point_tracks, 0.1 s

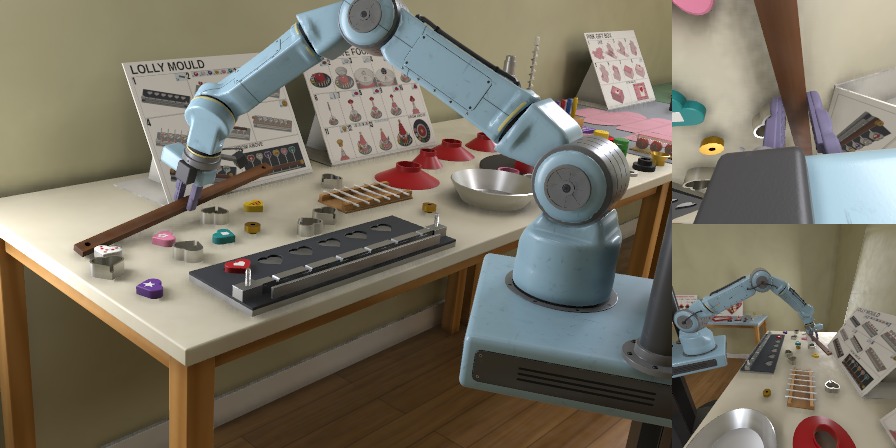R -273 -40 1462, -31 81 50, -77 -52 37, 23. Base. Camera 1303, 7 -94 -34
0: (203.5, 146.5, 1.403)
1: (197.1, 207.3, 1.454)
2: (181.1, 195.6, 1.470)
base: (0.000, 0.000, 0.000)

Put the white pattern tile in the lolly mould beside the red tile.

0: (204.1, 144.9, 1.404)
1: (193.0, 202.9, 1.459)
2: (185.4, 197.5, 1.466)
